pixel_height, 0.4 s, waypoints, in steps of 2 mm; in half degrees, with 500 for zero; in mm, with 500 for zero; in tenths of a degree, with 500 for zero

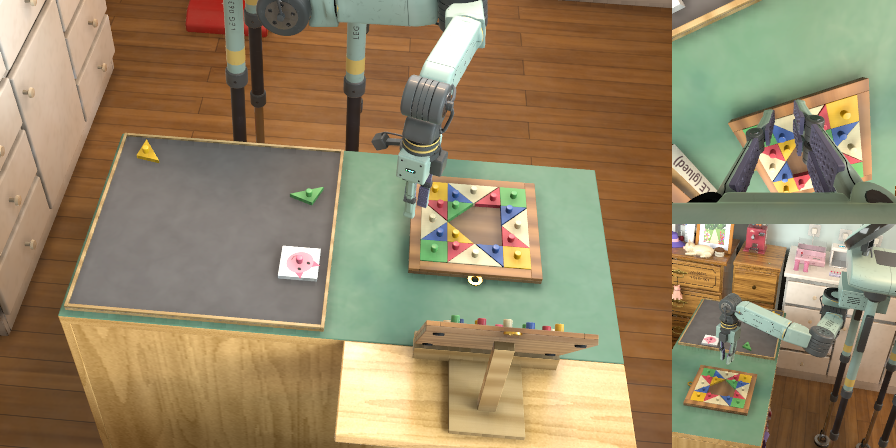R 173 1205 1124, 1 100 0, 40 0 91, 24. Base. Camera 2022, 2 75 66, 100 -3 0

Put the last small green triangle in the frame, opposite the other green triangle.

R334179409500449501500 B500500500
